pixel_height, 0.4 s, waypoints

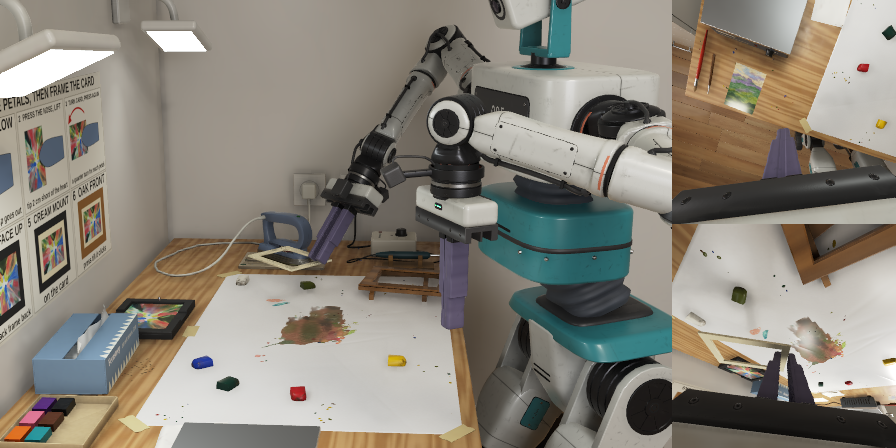R -38 514 1786, -48 77 -42, 65 -1 -76, 13. L 149 409 1124, 0 100 0, -38 0 92, 0. Base. Camera 617, 0 24 97, 100 1 0

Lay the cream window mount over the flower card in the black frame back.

R253261111500539501497 L452317208 B500500500
